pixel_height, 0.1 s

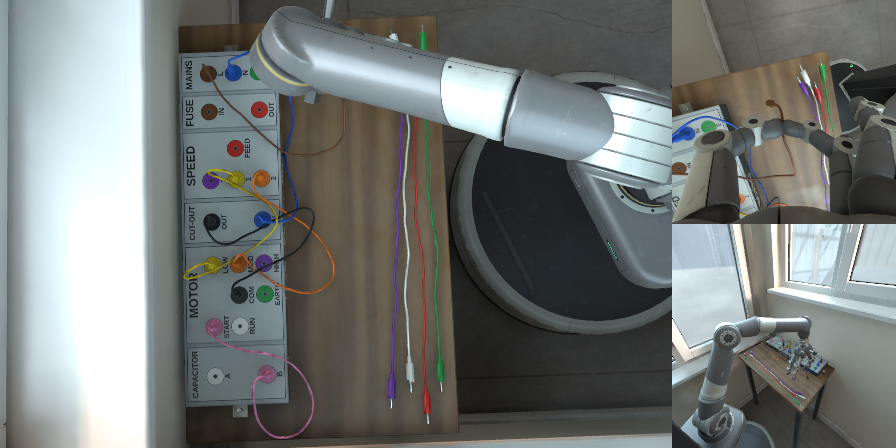R -6 1244 394, 21 94 27, 95 -13 -27, 0, tips 0 -12 158, 30 94 176, 0 7 161, -30 95 176. Base. Camera 1373, -1 99 12, 100 1 0

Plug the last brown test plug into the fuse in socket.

R342068109499500499500t500507496i500501500m500488493r500500500
